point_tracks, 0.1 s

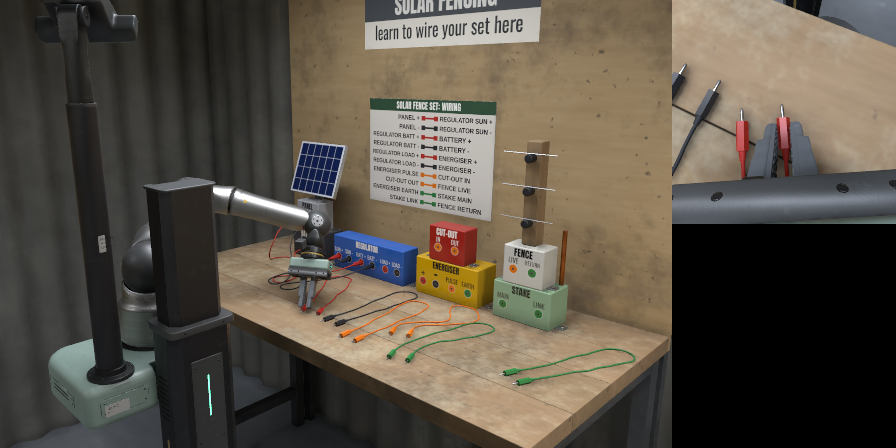R -82 214 1671, -14 96 -26, -96 -6 29, 12. Base. Camera 630, -1 -97 -24
0: (310.9, 259.2, 1.702)
1: (309.9, 303.1, 1.666)
2: (298.9, 302.0, 1.676)
base: (0.000, 0.000, 0.000)

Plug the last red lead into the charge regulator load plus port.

0: (310.6, 249.9, 1.706)
1: (310.3, 293.3, 1.672)
2: (303.1, 292.9, 1.676)
